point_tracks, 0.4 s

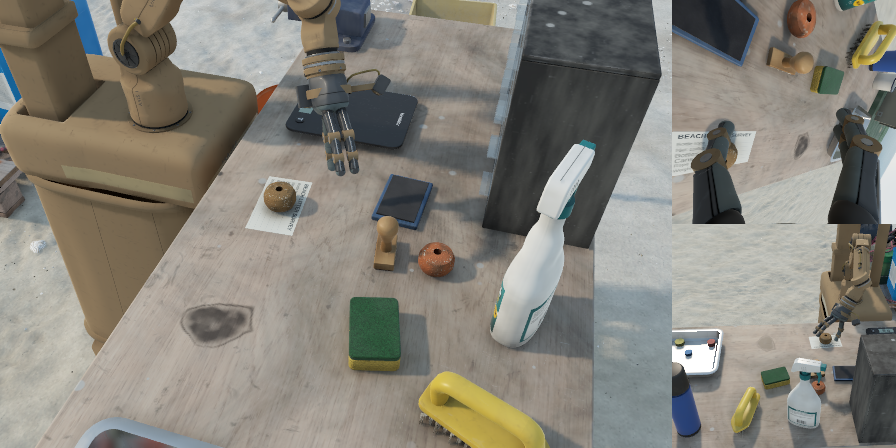R 4 -86 881, 15 98 16, 18 13 -98, 104, tips 0 -59 123, 10 59 124, -10 59 124. Camera 683, 0 -71 -71
0: (325.2, 78.4, 0.863)
1: (330.6, 161.6, 0.942)
2: (346.3, 164.5, 0.821)
3: (0.000, -0.059, 0.123)
4: (0.010, 0.059, 0.124)
5: (-0.010, 0.059, 0.124)

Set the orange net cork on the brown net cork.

0: (349.3, 85.7, 0.856)
1: (372.3, 169.7, 0.923)
2: (366.0, 169.2, 0.801)
